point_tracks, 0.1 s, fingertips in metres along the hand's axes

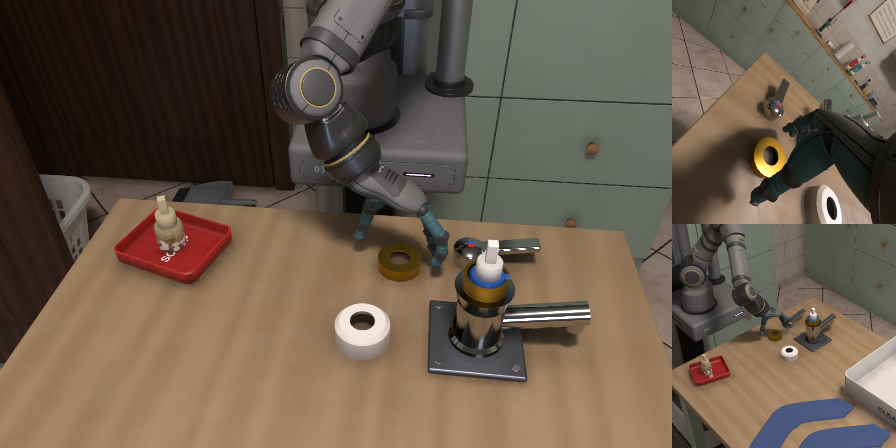R 76 23 725, 3 77 63, 92 23 -32, 81, tips 12 -11 103, 17 85 105, 3 89 105. Camera 516, -3 -77 -63
0: (402.5, 158.7, 0.648)
1: (359.0, 232.7, 0.740)
2: (438.8, 252.6, 0.709)
3 thumb: (0.012, -0.011, 0.103)
4 index: (0.017, 0.085, 0.105)
5 middle: (0.003, 0.089, 0.105)

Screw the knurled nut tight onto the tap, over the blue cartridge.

0: (402.6, 160.4, 0.650)
1: (359.1, 234.1, 0.742)
2: (438.7, 254.1, 0.710)
3 thumb: (0.012, -0.010, 0.103)
4 index: (0.017, 0.088, 0.104)
